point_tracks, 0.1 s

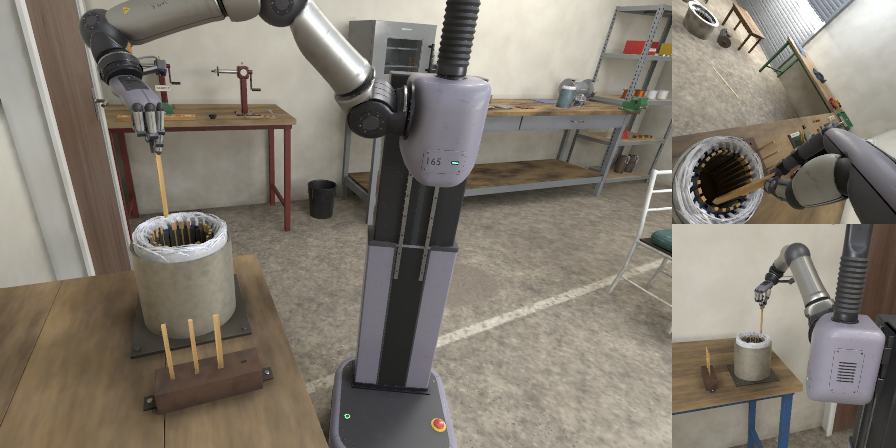R -302 -129 643, 0 93 38, 71 26 -65, 0, tips 13 33 104, 14 45 106, 5 37 58, -8 33 51. Base. Camera 498, 6 -90 -43
0: (140.5, 68.6, 0.598)
1: (152.1, 145.0, 0.650)
2: (156.9, 146.6, 0.637)
3: (0.013, 0.033, 0.104)
4: (0.014, 0.045, 0.106)
5: (0.005, 0.037, 0.058)
6: (-0.008, 0.033, 0.051)
base: (0.000, 0.000, 0.000)

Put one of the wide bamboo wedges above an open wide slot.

0: (140.5, 78.9, 0.605)
1: (152.3, 153.8, 0.656)
2: (157.0, 155.5, 0.643)
3: (0.014, 0.040, 0.102)
4: (0.015, 0.038, 0.103)
